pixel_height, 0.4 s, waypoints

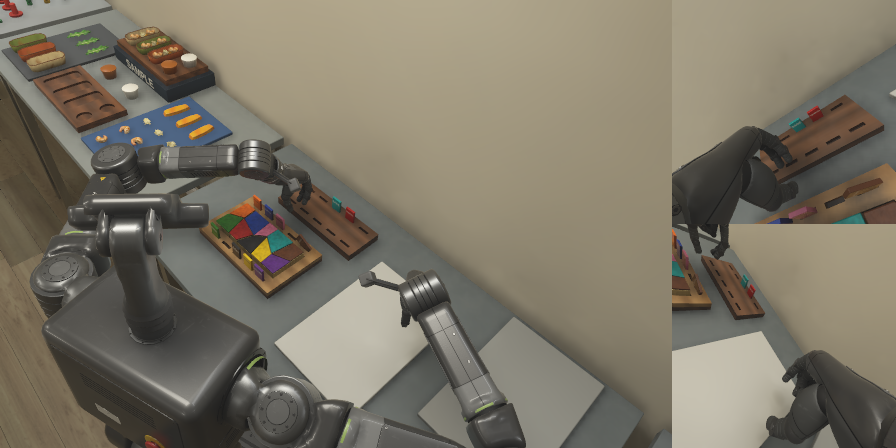R 204 873 590, -1 100 0, 30 0 95, 34, tips 15 13 124, 15 81 126, 6 43 74, -10 40 66, -22 39 60. L -49 891 910, 3 100 0, -66 2 -75, 26, tips 15 -26 125, 24 -67 126, 6 -67 125, -10 -41 62, -21 -39 57. Base. Camera 986, 4 73 69, 100 -6 0

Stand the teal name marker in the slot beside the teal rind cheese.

R408307112500500500501t500500500i500500500m500500500r500500500l500500500 L333191089501509504501t500500500i500500500m500500500r500500503l500500502 B500500500
